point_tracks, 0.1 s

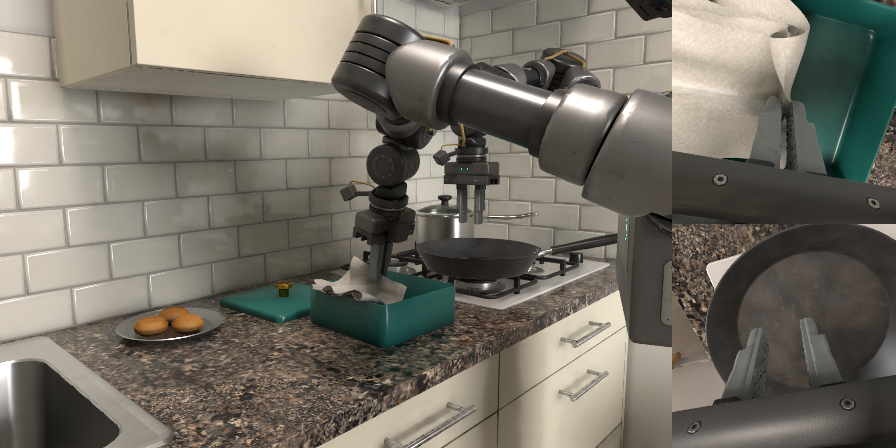R 293 -13 1174, 2 99 13, -68 -8 73, 28. L 78 89 1000, -10 93 35, 76 -16 63, 7. Camera 324, -2 -99 -13
0: (470.3, 161.3, 1.158)
1: (479.2, 217.7, 1.157)
2: (460.2, 216.1, 1.192)
10: (385.7, 210.2, 0.957)
11: (382.4, 269.5, 1.008)
12: (372.2, 272.7, 0.991)

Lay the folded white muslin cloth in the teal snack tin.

0: (470.2, 161.4, 1.159)
1: (479.2, 217.7, 1.157)
2: (460.1, 216.1, 1.192)
10: (393.8, 225.8, 0.974)
11: (389.8, 283.3, 1.025)
12: (380.4, 286.5, 1.008)
